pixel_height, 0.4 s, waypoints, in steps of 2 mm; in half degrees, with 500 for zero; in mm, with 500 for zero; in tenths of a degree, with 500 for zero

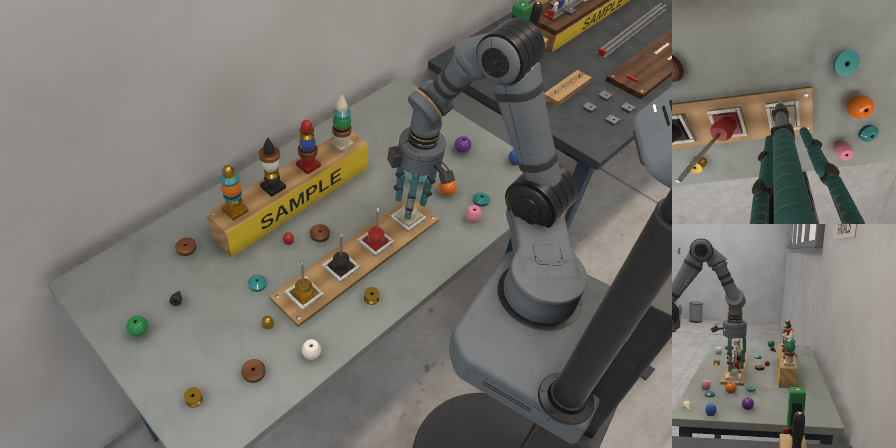R 174 1108 1009, -5 100 -1, 21 2 98, 53. Base. Camera 2027, 0 76 65, 100 0 0

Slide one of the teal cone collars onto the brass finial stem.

R410201462500501500511 B500500500
